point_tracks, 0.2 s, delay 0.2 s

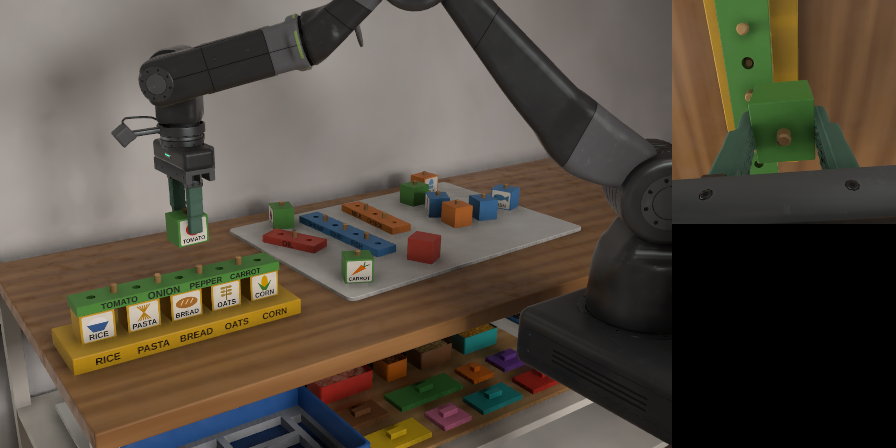R -228 -5 1170, 0 94 33, -59 -27 76, 43. Base. Camera 541, 1 -94 -33
0: (181.2, 142.9, 1.131)
1: (195.6, 225.3, 1.147)
2: (177.1, 214.3, 1.194)
base: (0.000, 0.000, 0.000)

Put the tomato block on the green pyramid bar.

0: (114.1, 150.7, 1.046)
1: (127.9, 238.8, 1.065)
2: (115.2, 227.8, 1.106)
